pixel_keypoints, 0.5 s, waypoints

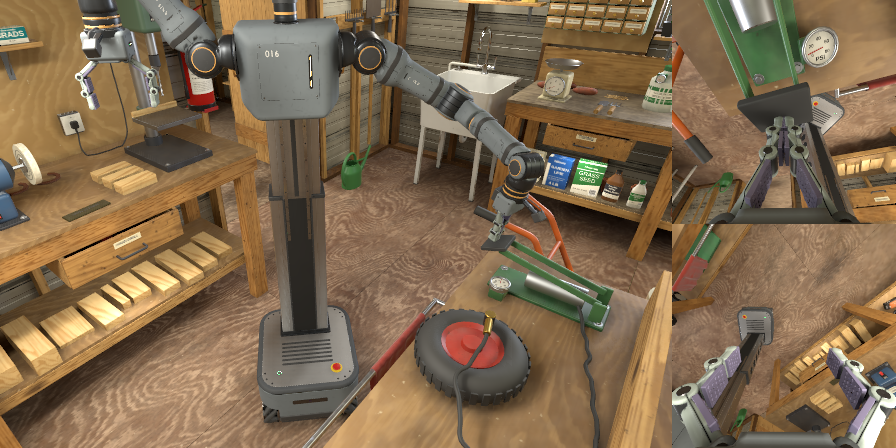R -428 -238 875, 1 85 53, -99 7 -9, 106. L 450 30 1215, -10 76 64, -81 32 -50, 0. Camera 814, -1 -85 -53

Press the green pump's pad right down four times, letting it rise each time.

R274231500324323500256327499 L666484523650534522654531522
